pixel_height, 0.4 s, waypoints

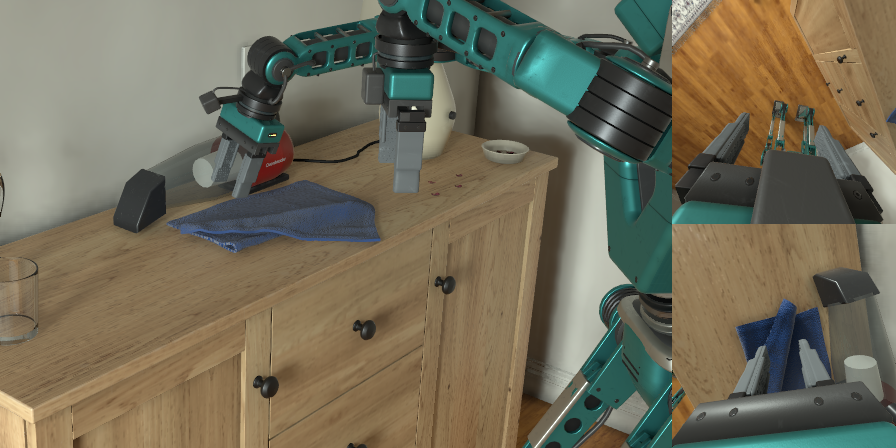R -140 604 1668, -30 95 3, -69 -24 68, 42. L 90 419 1233, 0 100 0, -12 0 99, 94. Camera 696, 2 37 93, 100 -4 0

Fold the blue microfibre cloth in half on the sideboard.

R327190081497531477500 L397165277
